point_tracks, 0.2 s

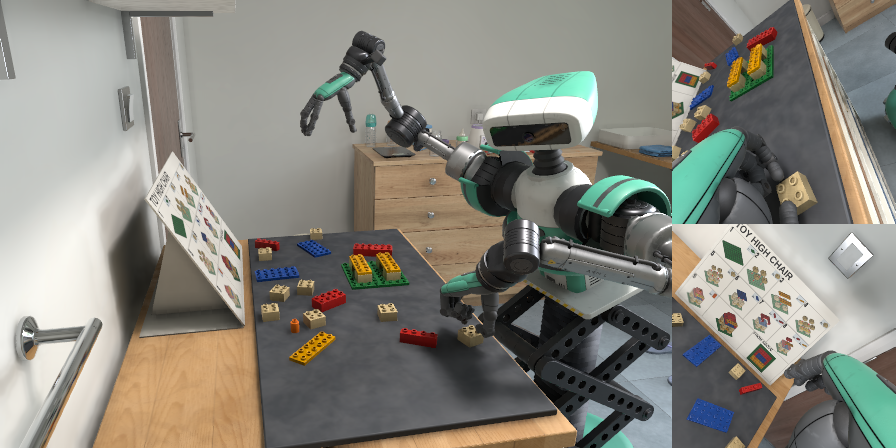R -13 -232 1298, 0 94 33, -94 12 -33, 96, tips 15 -12 123, 21 106 124, 4 106 125, -13 107 122, -28 104 102. L 235 186 927, 1 95 32, 47 28 -84, 12, tips 18 -28 106, 17 -66 108, 6 -44 74, -10 -40 66, -22 -40 59. Base. Camera 513, -1 -95 -32
0: (329.4, 77.7, 1.258)
1: (351.6, 127.0, 1.317)
2: (307.1, 129.8, 1.278)
3: (0.015, -0.012, 0.123)
4: (0.021, 0.106, 0.124)
5: (0.004, 0.106, 0.125)
6: (-0.013, 0.107, 0.122)
7: (-0.028, 0.104, 0.102)
10: (474.7, 265.9, 0.888)
11: (475.7, 333.2, 0.913)
12: (463.2, 325.1, 0.940)
13: (0.018, -0.028, 0.106)
14: (0.017, -0.066, 0.108)
15: (0.006, -0.044, 0.074)
16: (-0.010, -0.040, 0.066)
17: (-0.022, -0.040, 0.059)
base: (0.000, 0.000, 0.000)

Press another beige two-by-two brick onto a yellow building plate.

0: (329.3, 77.8, 1.258)
1: (351.6, 127.1, 1.317)
2: (307.1, 129.9, 1.279)
10: (474.3, 269.7, 0.891)
11: (475.4, 336.7, 0.917)
12: (462.9, 328.4, 0.943)
17: (-0.021, -0.040, 0.059)
